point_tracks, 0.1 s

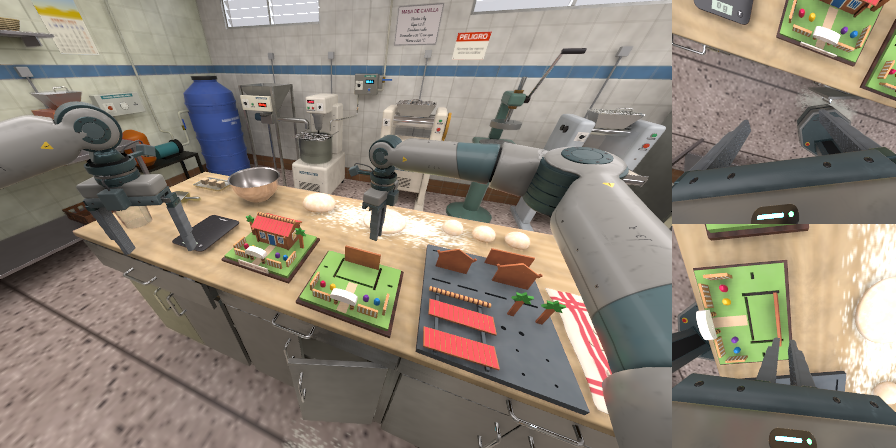R 126 32 705, 0 81 58, 57 -48 66, 17. L -410 50 520, 0 82 57, 100 -5 7, 128. Base. Camera 594, 0 -82 -58
0: (379.2, 199.8, 0.635)
1: (372.1, 236.0, 0.693)
2: (377.5, 230.1, 0.718)
10: (131.8, 199.3, 0.451)
11: (191.9, 242.9, 0.526)
12: (124.8, 246.6, 0.515)
base: (0.000, 0.000, 0.000)

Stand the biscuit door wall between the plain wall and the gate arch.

0: (391.9, 195.4, 0.628)
1: (382.7, 232.0, 0.687)
2: (389.9, 227.1, 0.708)
10: (132.1, 199.3, 0.451)
11: (192.1, 242.9, 0.526)
12: (125.0, 246.5, 0.515)
